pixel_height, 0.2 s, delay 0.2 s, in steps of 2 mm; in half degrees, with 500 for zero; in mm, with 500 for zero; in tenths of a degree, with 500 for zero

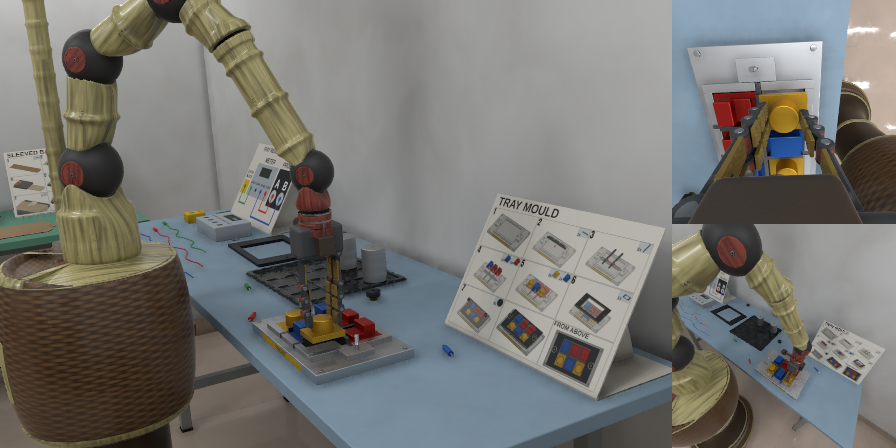R -61 483 1310, -1 100 0, -89 -1 -45, 40. Base. Camera 1376, -2 23 97, 100 7 0

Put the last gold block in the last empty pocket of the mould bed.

R321315444502500500490
